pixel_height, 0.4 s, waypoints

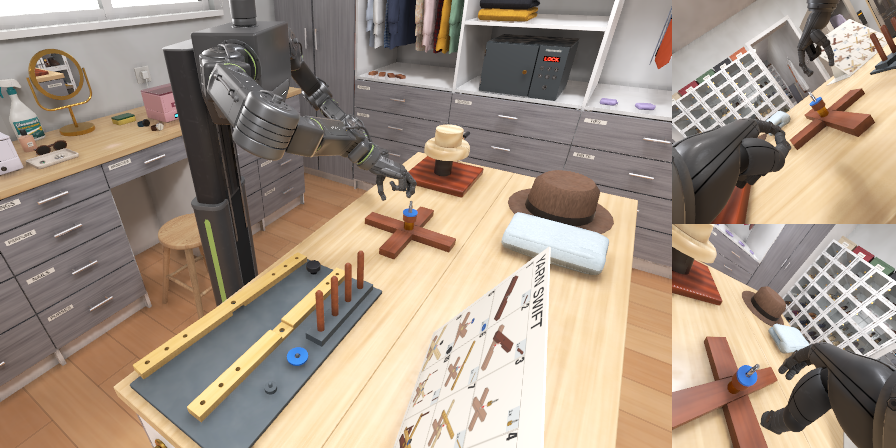R 147 486 904, 18 98 -2, 98 -18 -3, 50, tips 13 8 105, 20 71 106, 6 71 105, -8 34 55, -18 33 50. L 132 553 1158, 23 89 -39, -67 44 60, 0, tips 28 -66 79, 24 -92 102, 4 -33 54, -8 -32 49, -18 -32 46. Base. Camera 629, -1 54 84, 100 1 0

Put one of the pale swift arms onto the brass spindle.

R351218135495524494501t500500499i500500500m500500500r500500500l500500500 L379175076t500500500i500500500m500500500r500500500l500500500 B500500500
